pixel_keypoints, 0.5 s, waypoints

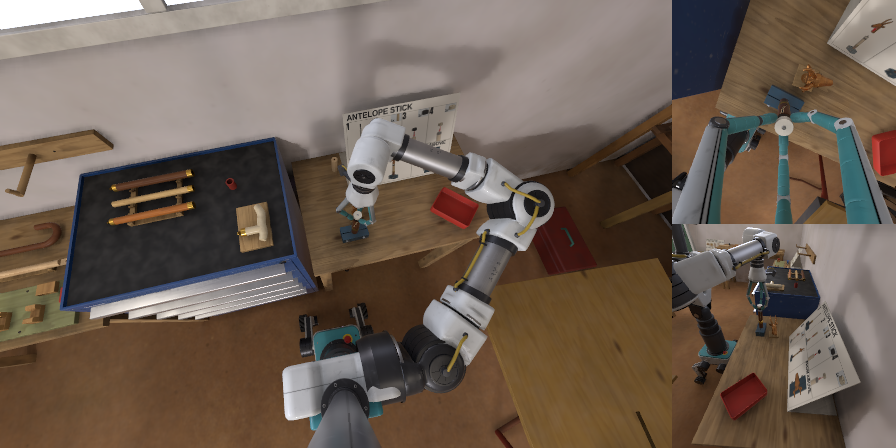R 68 -24 797, 0 36 93, 98 -17 6, 22, tips 0 -18 199, 15 9 199, -14 7 199. Base. Camera 1713, 0 -36 -93

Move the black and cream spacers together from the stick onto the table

R535455457525483464534482462t500505499i492495498m509496497 B500500500
